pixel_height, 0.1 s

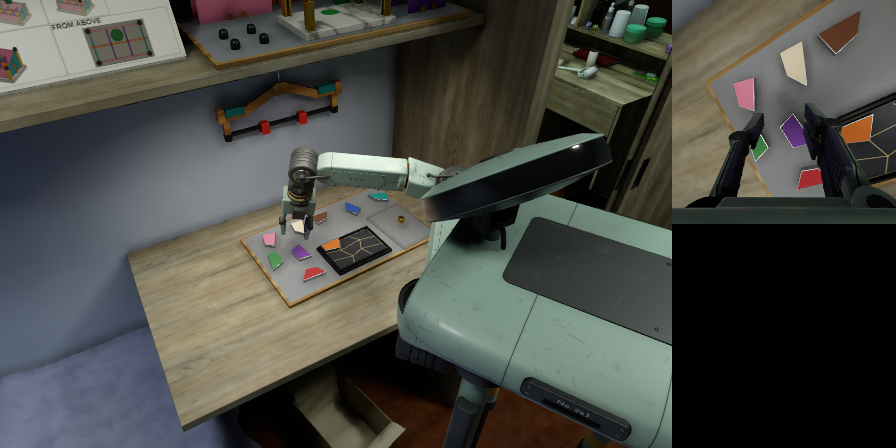R -131 859 1028, -17 96 21, 99 16 7, 51. Base. Camera 943, -1 63 77, 100 2 0

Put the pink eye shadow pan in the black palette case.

R277227082513501512500 B500500500
